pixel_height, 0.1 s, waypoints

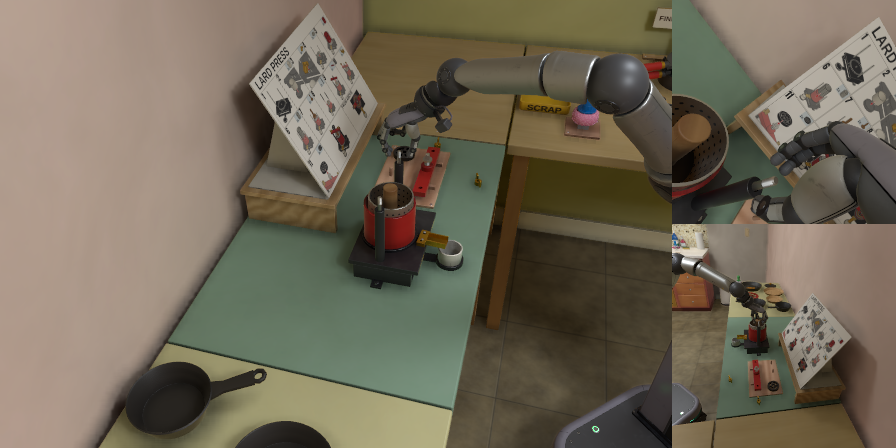R 95 735 1091, -1 100 4, -95 -2 30, 30, tips 13 18 105, 20 61 106, 6 61 106, -8 34 55. Base. Camera 943, -3 65 76, 100 5 0

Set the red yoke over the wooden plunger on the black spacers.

R399140234499500500501t500500500i500501500m500500500r500500500 B500500500
